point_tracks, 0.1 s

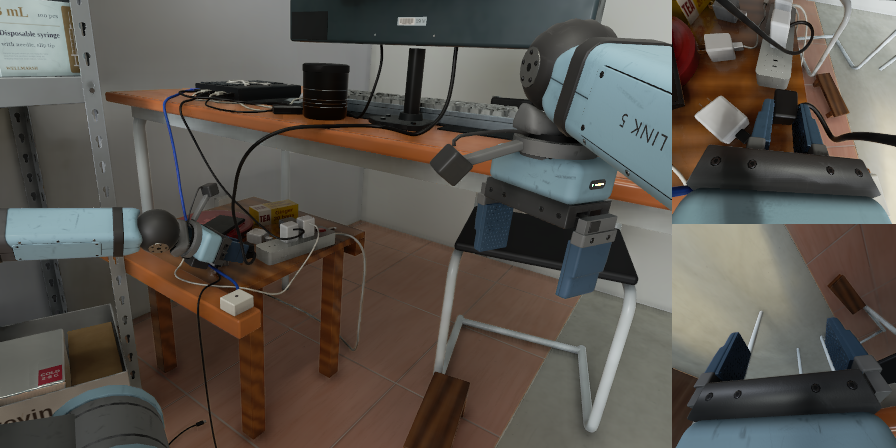R 188 32 441, -4 93 36, -43 -34 84, 94. L -205 53 925, 63 23 74, 69 29 -67, 26. Camera 444, 4 -93 -36
0: (555.9, 132.0, 0.399)
1: (581.2, 282.7, 0.394)
2: (487.8, 235.1, 0.489)
10: (182.6, 236.5, 0.836)
11: (240.5, 252.8, 0.910)
12: (228.3, 245.3, 0.941)

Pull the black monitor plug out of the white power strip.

0: (556.2, 131.9, 0.399)
1: (581.5, 282.7, 0.394)
2: (488.0, 235.1, 0.489)
10: (181.2, 244.0, 0.837)
11: (235.7, 257.4, 0.920)
12: (230.4, 254.1, 0.933)
